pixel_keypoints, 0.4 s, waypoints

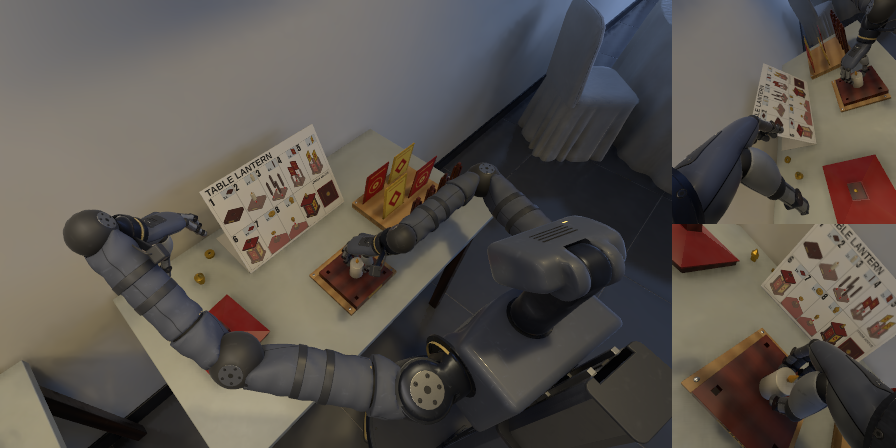R 63 123 1070, 0 61 79, -86 -41 31, 34, tips 15 23 125, 21 73 125, 4 71 126, -12 65 122, -28 67 110. L -324 60 774, 1 60 80, -39 73 -55, 96, tips 15 12 123, 21 -106 124, 4 -106 125, -13 -107 122, -28 -104 102. Base. Camera 1795, 0 -61 -79

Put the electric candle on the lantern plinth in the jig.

R522526500531568498509552503t500489500i500510500m500510500r500515500l500515500 L327488500 B500500500
